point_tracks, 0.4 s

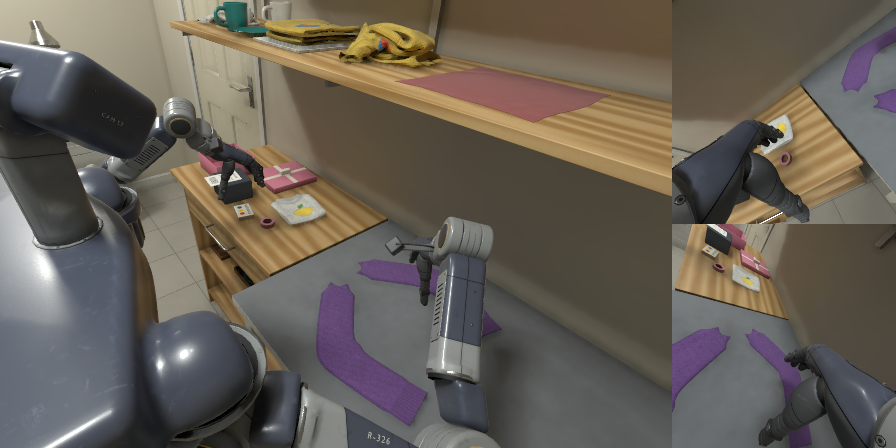R 180 116 777, -3 78 63, 1 -63 78, 96, tips 15 -12 123, 21 106 124, 4 106 125, -13 107 122, -28 104 102. L -248 -92 951, -3 83 56, -75 35 -56, 96, tips 15 12 123, 21 -106 124, 4 -106 125, -13 -107 122, -28 -104 102. Base. Camera 1495, 4 -82 -57
0: (428.9, 234.7, 0.702)
1: (423.3, 298.2, 0.732)
2: (413.9, 258.0, 0.823)
3: (0.015, -0.012, 0.123)
4: (0.021, 0.106, 0.124)
5: (0.004, 0.106, 0.125)
6: (-0.013, 0.107, 0.122)
7: (-0.028, 0.104, 0.102)
10: (235.1, 144.8, 0.884)
11: (220.5, 194.8, 0.919)
12: (260.0, 181.7, 0.984)
13: (0.015, 0.012, 0.123)
14: (0.021, -0.106, 0.124)
15: (0.004, -0.106, 0.125)
16: (-0.013, -0.107, 0.122)
17: (-0.028, -0.104, 0.102)
base: (0.000, 0.000, 0.000)

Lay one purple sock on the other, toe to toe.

0: (433.3, 237.3, 0.701)
1: (427.0, 300.7, 0.731)
2: (417.3, 260.1, 0.821)
10: (238.2, 145.1, 0.880)
11: (223.0, 195.1, 0.915)
12: (262.6, 182.0, 0.980)
base: (0.053, -0.083, -0.016)
